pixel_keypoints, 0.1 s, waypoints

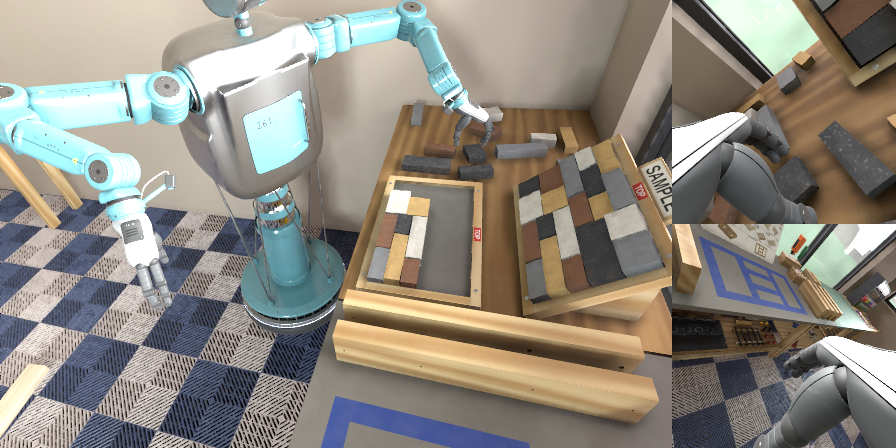R -338 108 756, 10 74 67, 32 61 -72, 96, tips 15 -12 123, 21 106 124, 4 106 125. L 413 -254 1182, 6 73 68, -100 5 4, 66, tips 15 -6 124, 21 -88 125, 4 -87 125. Base. Camera 715, -10 -74 -67

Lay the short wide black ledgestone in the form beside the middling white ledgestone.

R301515499328550499328613498 L644315527626371524651366524t500500500i500500500m500500500 B501500500
